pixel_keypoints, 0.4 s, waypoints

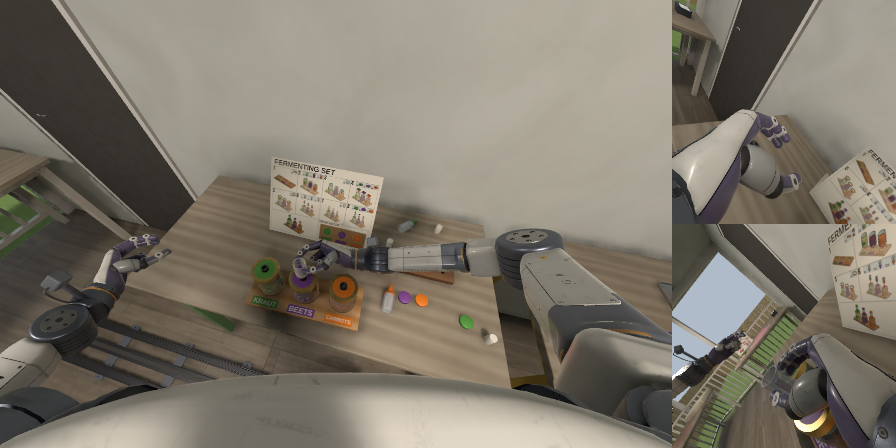R -91 115 628, -85 46 -27, -53 -66 54, 28, tips 15 26 124, 22 70 125, 5 69 125, -10 43 56, -22 41 51. L -461 59 581, 56 -38 73, 80 48 -37, 45, tips 15 -17 125, 23 -77 125, 6 -76 125, -10 -40 66, -22 -39 60. Base. Head 0 52. Camera 768, 0 -62 -79

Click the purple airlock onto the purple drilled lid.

R503529500472571496462548503t500498500i500502500m500502500r500499500l501500500 L261569499t500500500i500500500m500500500r500500501l500500500 B500500500
